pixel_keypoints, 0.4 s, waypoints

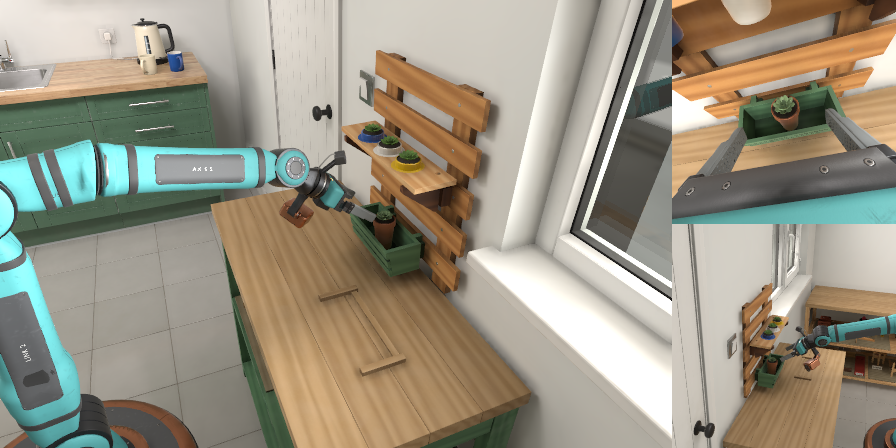R 57 -47 1140, 75 33 57, 37 50 -78, 110. Base. Camera 767, 0 -84 -54

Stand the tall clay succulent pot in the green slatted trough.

R465439478 B500500500
